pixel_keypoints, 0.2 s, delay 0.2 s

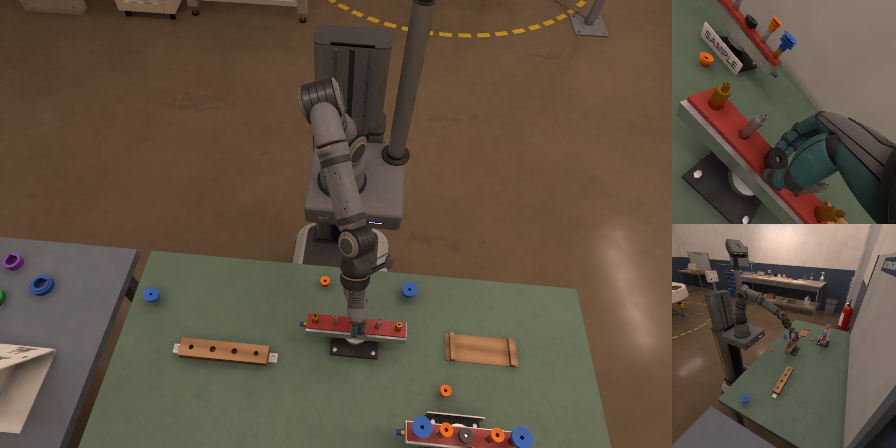R 50 230 1036, -2 54 84, -4 84 -54, 27, tips 13 19 104, 17 59 105, 4 58 106. Base. Camera 1109, 1 -54 -84

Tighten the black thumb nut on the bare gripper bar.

R523614500521636495519653506t502524493i500486496m500491497 B500500500
